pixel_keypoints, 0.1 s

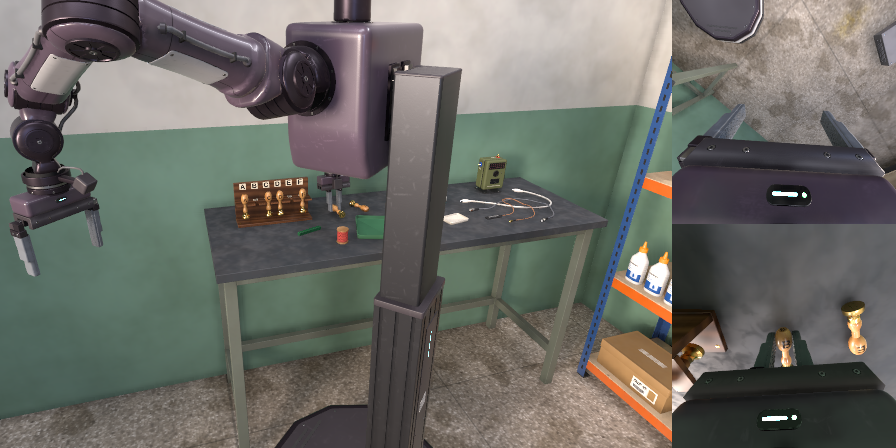R -5 -61 1711, 4 95 30, 91 -16 38, 23. L -475 52 826, -2 91 42, -47 36 -81, 110. Base. Camera 684, 2 -91 -42

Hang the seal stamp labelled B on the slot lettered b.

R497418493495467498500466493 L216447500 B500500500
